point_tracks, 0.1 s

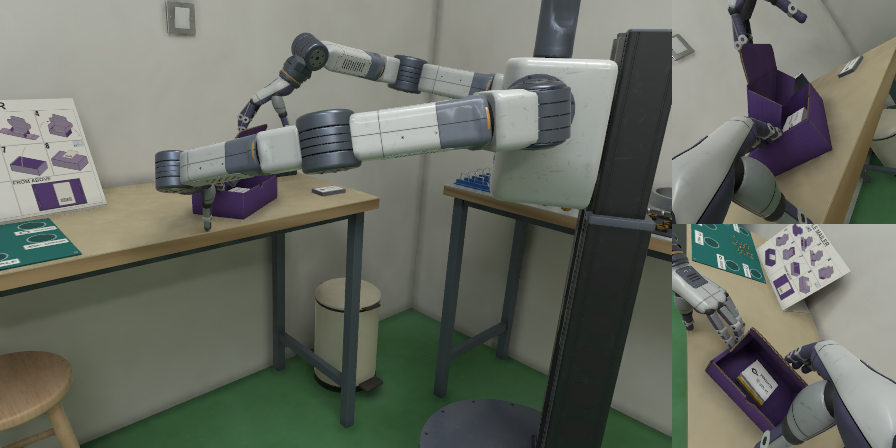R -172 -222 1237, -3 95 31, -100 -3 0, 96, tips 16 -12 123, 21 106 124, 4 106 125, -12 107 121, -28 105 102. L -279 -41 1145, -1 68 74, -7 74 -67, 96, tips 15 12 123, 21 -108 123, 4 -111 124, -13 -107 122, -28 -103 103. Camera 1186, 3 -95 -31
0: (264.6, 82.6, 1.199)
1: (288.9, 133.6, 1.237)
2: (242.0, 132.3, 1.237)
3: (0.016, -0.012, 0.123)
4: (0.021, 0.106, 0.124)
5: (0.004, 0.106, 0.125)
6: (-0.012, 0.107, 0.121)
7: (-0.028, 0.105, 0.102)
10: (202.9, 165.3, 1.057)
11: (206.7, 223.9, 1.106)
12: (218.5, 187.8, 1.184)
13: (0.015, 0.012, 0.123)
14: (0.021, -0.108, 0.123)
15: (0.004, -0.111, 0.124)
16: (-0.013, -0.107, 0.122)
17: (-0.028, -0.103, 0.103)

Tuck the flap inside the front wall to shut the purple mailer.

0: (263.6, 83.2, 1.201)
1: (288.0, 134.1, 1.238)
2: (241.1, 132.9, 1.238)
5: (0.003, 0.106, 0.125)
7: (-0.028, 0.104, 0.102)
10: (204.0, 171.0, 1.067)
11: (207.0, 229.5, 1.110)
12: (218.7, 196.9, 1.190)
13: (0.014, 0.011, 0.124)
14: (0.021, -0.100, 0.126)
15: (0.004, -0.099, 0.126)
16: (-0.012, -0.107, 0.122)
17: (-0.029, -0.104, 0.103)
